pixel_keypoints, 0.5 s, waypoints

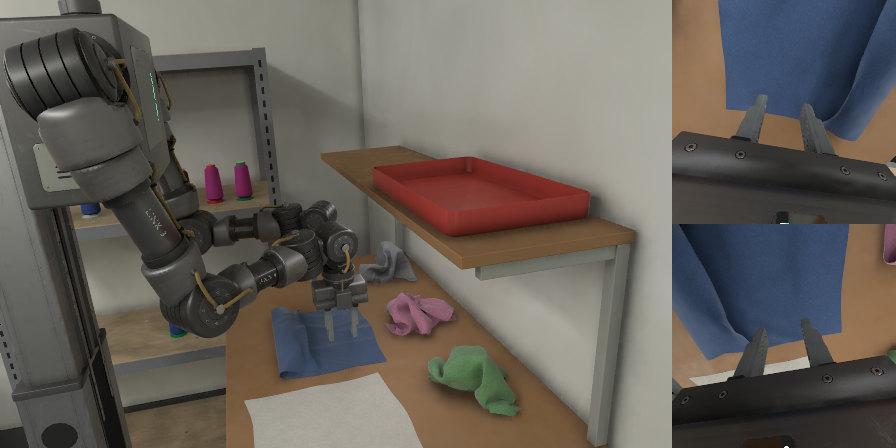R 14 234 1039, 7 95 30, 97 -13 19, 41. L -24 183 1212, 7 95 30, -97 13 -18, 40. Base. Camera 592, -7 -95 -30

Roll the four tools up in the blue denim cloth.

R531600497521679497548672497 L509546529 B500500500
